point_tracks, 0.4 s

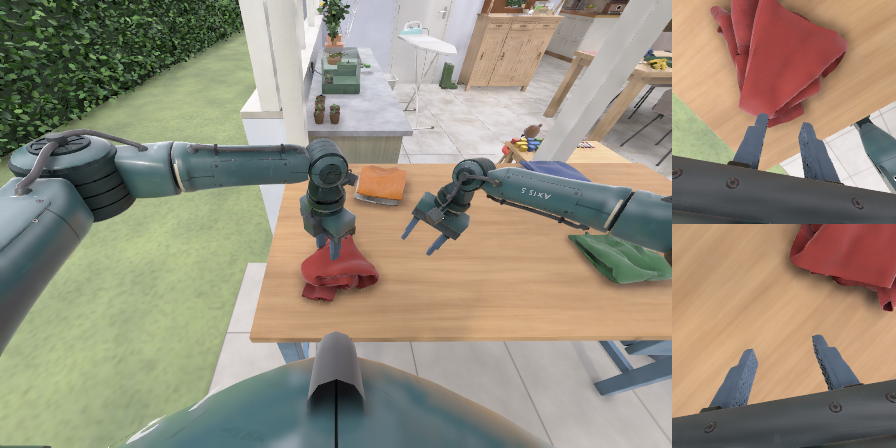R 206 45 621, -30 68 67, -82 -54 19, 60. L -18 52 538, 0 71 70, 68 52 -52, 35. Base. Head 0 45. Camera 1376, 0 -71 -70
0: (445.9, 206.4, 0.540)
1: (431.5, 250.1, 0.613)
2: (403.3, 232.3, 0.628)
10: (325.5, 204.9, 0.453)
11: (335.3, 254.4, 0.523)
12: (318.7, 240.0, 0.552)
base: (0.000, 0.000, 0.000)
head: (0.001, 0.779)

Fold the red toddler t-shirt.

0: (447.6, 200.3, 0.538)
1: (435.7, 241.6, 0.619)
2: (407.9, 231.3, 0.622)
10: (344.6, 215.0, 0.448)
11: (350.7, 263.9, 0.517)
12: (336.5, 248.3, 0.548)
head: (0.001, 0.781)
